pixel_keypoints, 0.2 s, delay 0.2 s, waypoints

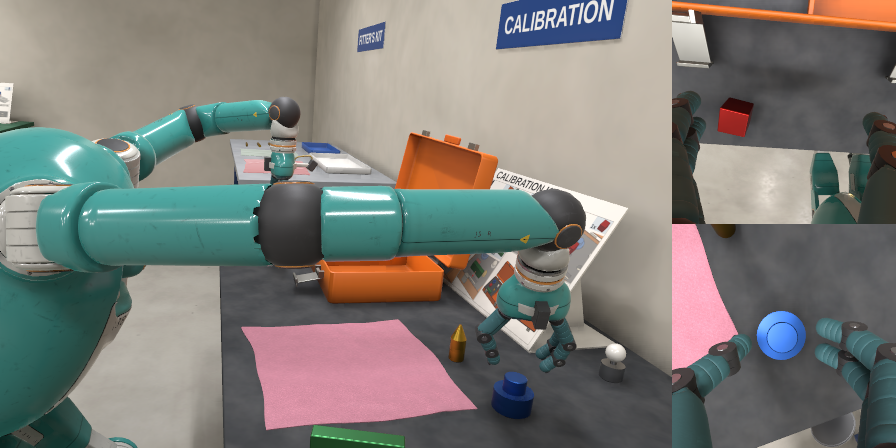R 259 186 764, 4 81 58, 100 1 -8, 52, tips 0 -35 146, 12 34 146, -12 34 146. L -132 -26 1289, -7 97 25, 24 26 -94, 126, tips 0 75 145, 12 -74 147, -12 -74 147. Base. Camera 441, 7 -97 -25

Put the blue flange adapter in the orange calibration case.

R691637515653727512700728513t500500500i500500500m500500500 L446408500
